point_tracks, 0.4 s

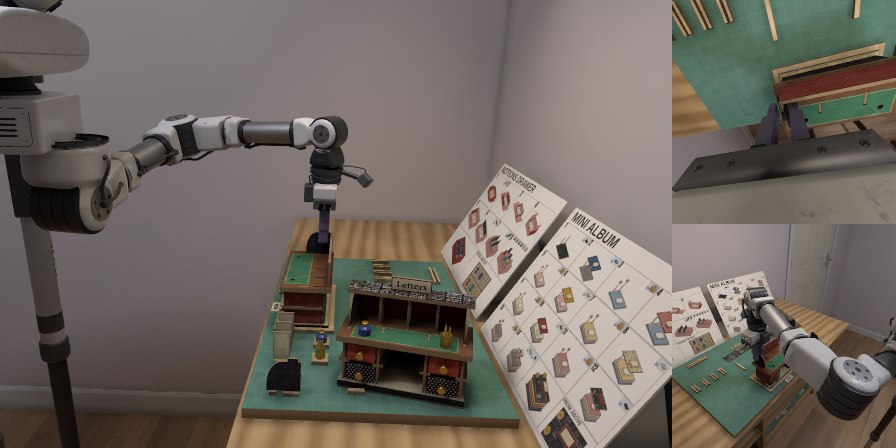R -27 25 1142, -5 95 30, -2 30 -96, 15. Base. Camera 506, 3 -96 -29
0: (325.3, 180.7, 1.107)
1: (323.0, 232.1, 1.159)
2: (322.3, 237.2, 1.126)
base: (0.000, 0.000, 0.000)

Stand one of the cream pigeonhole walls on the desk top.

0: (322.2, 156.6, 1.065)
1: (320.0, 211.0, 1.118)
2: (319.2, 215.7, 1.084)
